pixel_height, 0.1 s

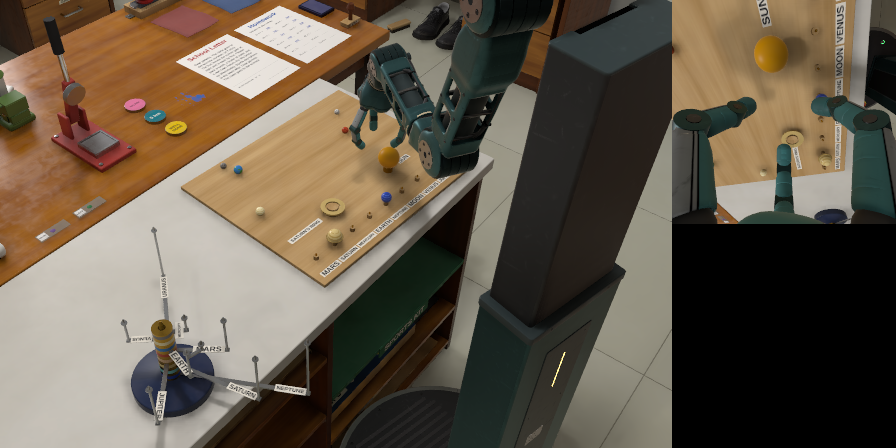R 108 1018 1363, -1 100 -1, 11 -1 -99, 67, tips 0 -42 152, 36 21 152, -36 21 152. Base. Camera 1167, 1 69 73, 100 -2 0

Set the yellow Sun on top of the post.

R384135129501508499501t500500500i500500500m500500500 B500500500
